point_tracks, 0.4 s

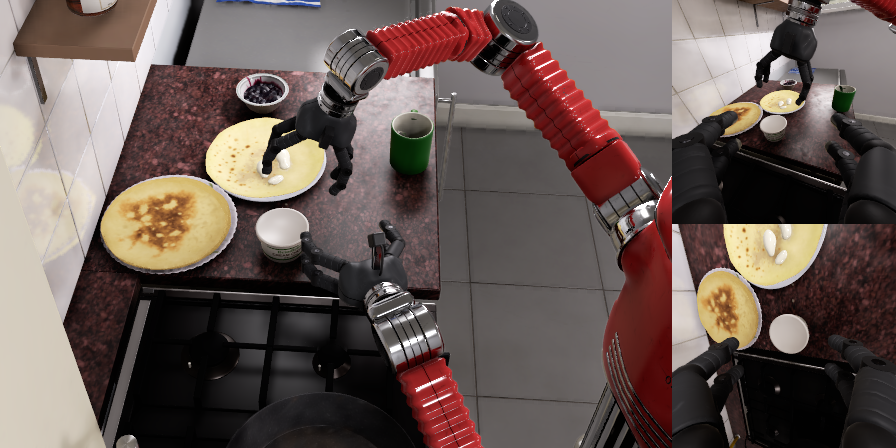R -55 -88 1441, -36 62 70, 93 28 23, 100, tips 18 -58 147, 18 58 147, -18 57 147, -18 -58 147. L 15 29 1286, -31 -48 82, 95 -14 28, 104, tips 18 60 147, 18 -60 146, -18 -60 147, -18 59 147. Camera 2066, 1 -69 -73
0: (327.3, 117.5, 1.358)
1: (267.1, 158.5, 1.428)
2: (335.8, 179.7, 1.455)
3: (0.018, -0.058, 0.147)
4: (0.018, 0.058, 0.147)
5: (-0.018, 0.057, 0.147)
6: (-0.018, -0.058, 0.147)
10: (374.1, 287.0, 1.188)
11: (385.3, 236.5, 1.304)
12: (304.8, 248.7, 1.269)
13: (0.018, 0.060, 0.147)
14: (0.018, -0.060, 0.146)
15: (-0.018, -0.060, 0.147)
16: (-0.018, 0.059, 0.147)

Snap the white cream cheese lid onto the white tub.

done
